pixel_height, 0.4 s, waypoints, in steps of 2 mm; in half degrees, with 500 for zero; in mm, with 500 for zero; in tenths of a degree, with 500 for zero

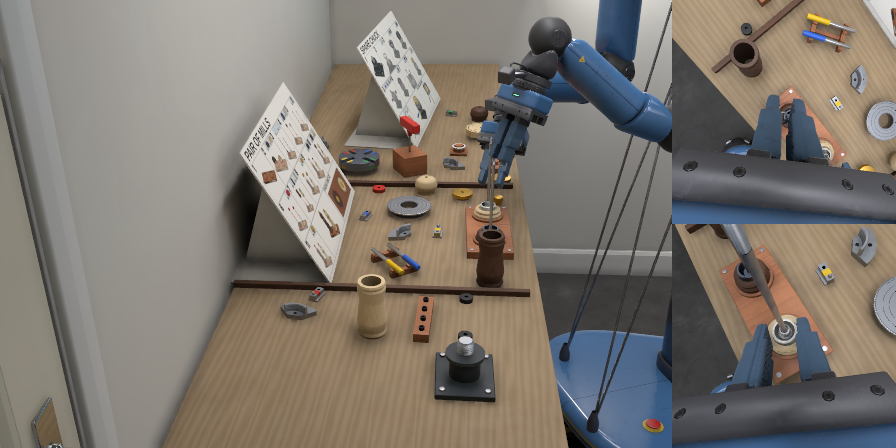R 298 703 1590, -34 71 -62, -88 0 48, 27. L 284 578 1424, -39 89 -25, -55 -1 84, 12. Base. Camera 1614, -2 45 89, 100 4 0

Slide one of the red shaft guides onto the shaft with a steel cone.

R462169456510488495527 L503139523500529499494 B500500500
